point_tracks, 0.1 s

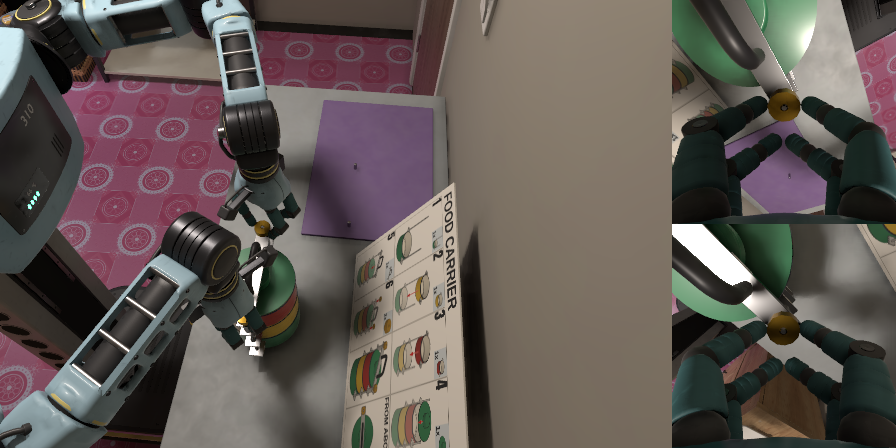R -154 148 764, 0 55 84, 65 63 -41, 27, tips 19 -22 130, 19 21 131, -19 8 127, -19 -9 127. L -115 -8 866, -1 55 84, -82 -48 31, 28, tips 19 22 130, 19 -22 131, -19 -9 127, -19 9 127. Base. Camera 916, 0 -55 -83
0: (217.7, 286.1, 0.663)
1: (224.1, 310.3, 0.774)
2: (241.9, 332.5, 0.754)
3: (0.019, -0.022, 0.130)
4: (0.019, 0.021, 0.131)
5: (-0.019, 0.008, 0.127)
6: (-0.019, -0.009, 0.127)
10: (259.7, 173.9, 0.766)
11: (257.0, 211.6, 0.873)
12: (279.0, 224.9, 0.859)
13: (0.019, 0.022, 0.130)
14: (0.019, -0.022, 0.131)
15: (-0.019, -0.009, 0.127)
16: (-0.019, 0.009, 0.127)
base: (0.000, 0.000, 0.000)

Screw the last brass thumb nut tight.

0: (222.7, 288.3, 0.660)
1: (223.3, 318.2, 0.765)
2: (251.1, 329.7, 0.755)
3: (0.019, -0.021, 0.130)
4: (0.019, 0.022, 0.131)
5: (-0.019, 0.017, 0.129)
6: (-0.019, -0.017, 0.129)
10: (253.3, 171.1, 0.767)
11: (247.9, 215.5, 0.867)
12: (276.5, 215.9, 0.867)
14: (0.019, -0.023, 0.131)
15: (-0.019, -0.016, 0.129)
16: (-0.019, 0.016, 0.129)
